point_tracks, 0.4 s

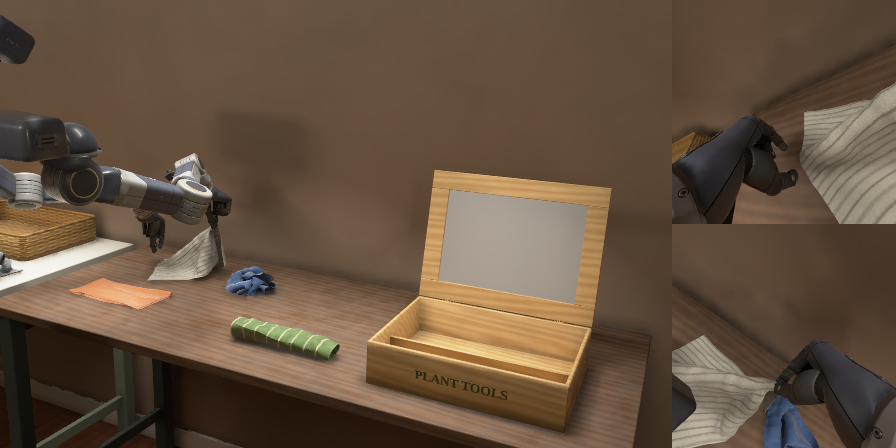R -376 0 2160, 2 95 32, 46 -30 84, 0, tips 15 40 125, 17 51 125, 6 45 63, -10 43 56, -22 41 51. L -576 72 2246, -2 97 25, -14 25 -96, 19, tips 15 -23 125, 15 -71 126, 7 -44 74, -10 -40 66, -21 -39 60. Base. Camera 1538, 2 -97 -25
0: (210.9, 185.6, 2.121)
1: (211.8, 223.9, 2.152)
2: (215.7, 222.0, 2.169)
3: (0.015, 0.040, 0.125)
4: (0.017, 0.051, 0.125)
5: (0.006, 0.045, 0.063)
6: (-0.010, 0.043, 0.056)
7: (-0.022, 0.041, 0.051)
10: (154.6, 209.3, 2.216)
11: (153.9, 247.2, 2.227)
12: (158.5, 243.8, 2.265)
13: (0.015, -0.023, 0.125)
14: (0.015, -0.071, 0.126)
15: (0.007, -0.044, 0.074)
16: (-0.010, -0.040, 0.066)
17: (-0.021, -0.039, 0.060)
base: (0.000, 0.000, 0.000)

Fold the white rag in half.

3: (0.017, 0.061, 0.117)
4: (0.021, 0.031, 0.117)
6: (-0.010, 0.042, 0.056)
7: (-0.021, 0.041, 0.052)
10: (157.4, 220.4, 2.218)
11: (157.0, 258.2, 2.230)
12: (161.4, 254.7, 2.267)
13: (0.015, -0.024, 0.125)
15: (0.006, -0.043, 0.074)
16: (-0.010, -0.040, 0.065)
